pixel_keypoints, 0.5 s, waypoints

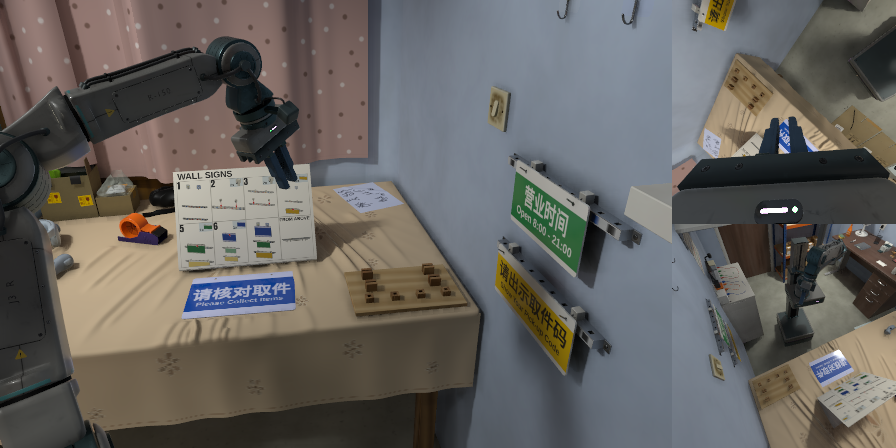R -89 -82 876, 30 74 59, -57 64 -51, 13. Base. Camera 763, -3 -90 -43

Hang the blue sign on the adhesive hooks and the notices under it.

R433422697464477679457495675 B500500500
